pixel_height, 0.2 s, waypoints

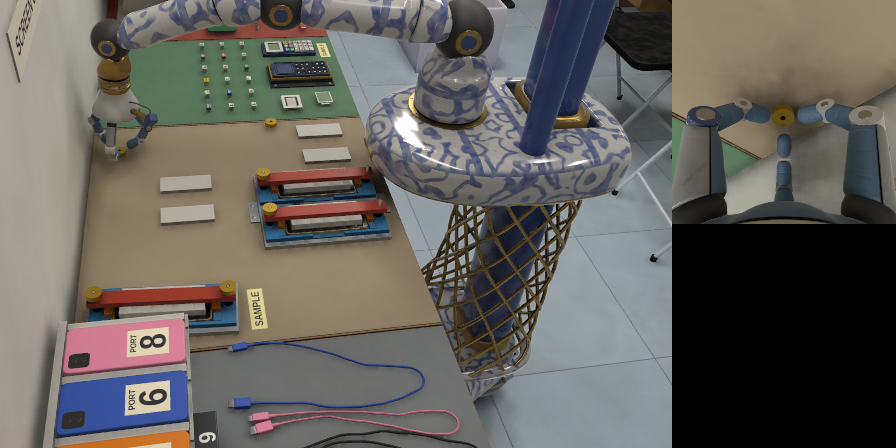R -395 876 1199, -8 100 1, -86 -7 -51, 34, tips 0 -25 133, 22 13 132, -22 13 132. Base. Camera 892, 4 66 75, 100 -7 0

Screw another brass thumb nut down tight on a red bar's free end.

R118152007500502500500t500499499i500499500m500500500 B500500500
